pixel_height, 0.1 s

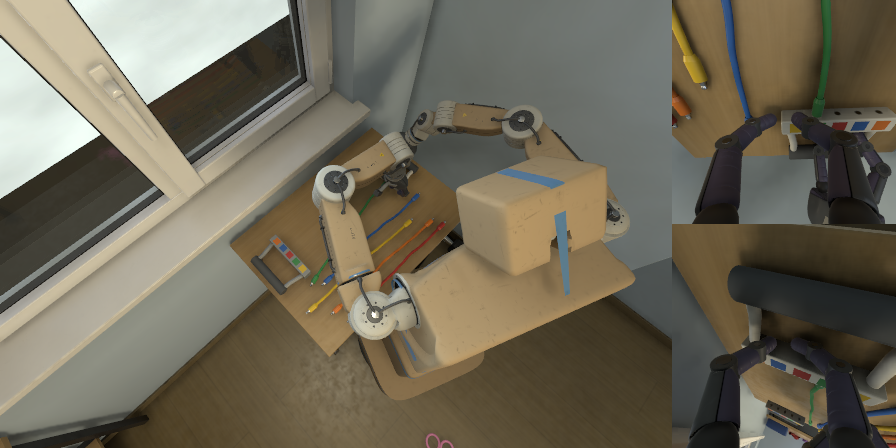R 154 1039 691, -51 86 -4, 66 36 -66, 16, tips 0 -17 146, 0 16 147. L 181 1005 561, 16 97 17, -71 -1 71, 17, tips 0 17 146, 0 -16 146. Base. Camera 1061, -2 92 40, 100 2 0

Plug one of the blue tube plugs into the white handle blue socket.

R383161022501500501499t500500500i500500500 L406194055500499499499t500500500i500500501 B500500500
